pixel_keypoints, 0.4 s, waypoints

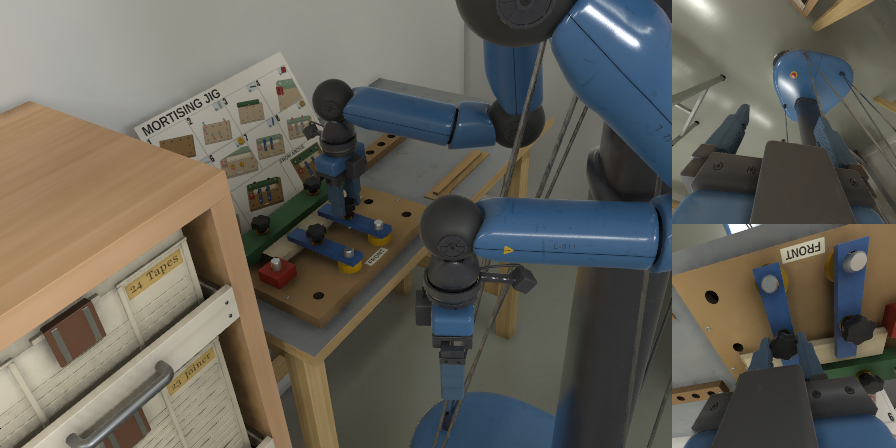R 20 -40 1276, 11 81 58, -64 50 -58, 36. L 157 184 869, 11 81 58, 14 -59 79, 94. Base. Camera 1596, -11 -81 -58

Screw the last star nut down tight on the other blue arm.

R503390500521468485497470515 L614603500 B500500500
